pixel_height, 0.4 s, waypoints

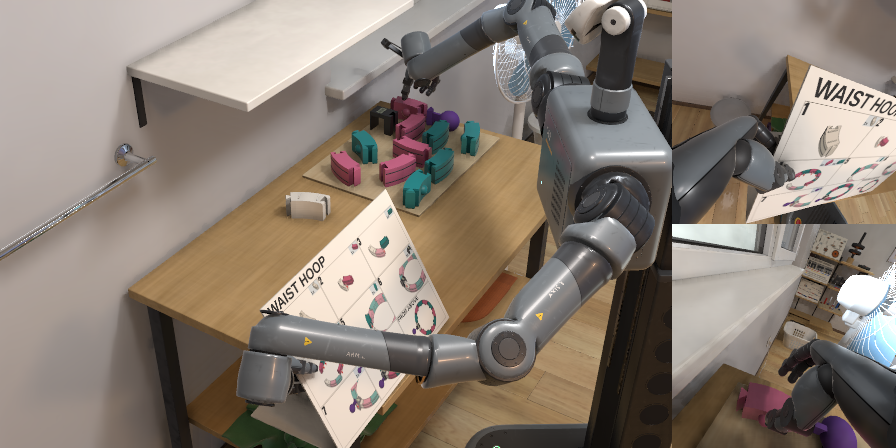R 189 1111 2253, -24 95 18, 62 1 79, 50, tips 17 13 124, 27 80 125, 6 80 125, -16 80 121. L -71 1056 1109, 67 50 55, 74 -51 -44, 0, tips 17 -39 124, 24 -52 125, 6 -53 124, -13 -53 121. Camera 1205, -1 57 82, 100 2 0

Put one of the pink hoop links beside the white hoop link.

R412091090500500500501t500500500i500500500r500500500 L305368149500500500500t508465482i498520491m500506497r500507497
